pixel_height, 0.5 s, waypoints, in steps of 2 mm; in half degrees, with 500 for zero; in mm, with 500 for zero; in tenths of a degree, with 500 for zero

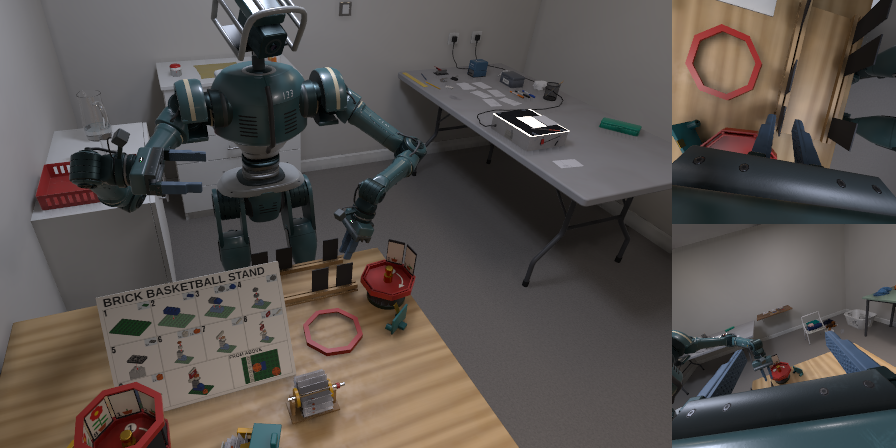R -266 475 856, 99 7 16, 15 5 -99, 110. L 58 875 1109, -31 94 -12, -35 0 94, 24. Base. Camera 1789, 2 57 82, 100 -3 0

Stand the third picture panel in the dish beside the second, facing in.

L344266428500501500500 B500500500
